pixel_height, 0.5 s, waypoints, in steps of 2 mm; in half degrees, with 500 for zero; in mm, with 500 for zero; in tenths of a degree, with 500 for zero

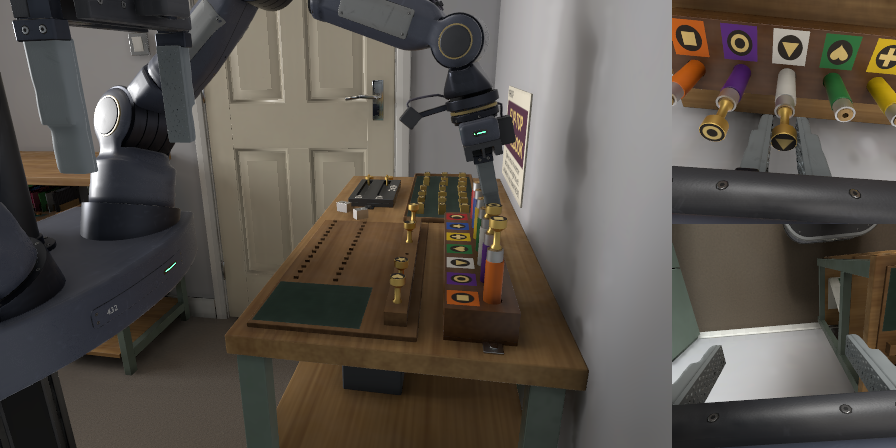R -143 44 338, 0 100 0, 22 0 98, 110. L 218 191 656, 24 97 -7, 22 2 98, 20. Base. Camera 1136, -1 32 95, 100 3 0

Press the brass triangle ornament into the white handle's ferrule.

R135137546500500500500 L489203470500500500512 B499500500
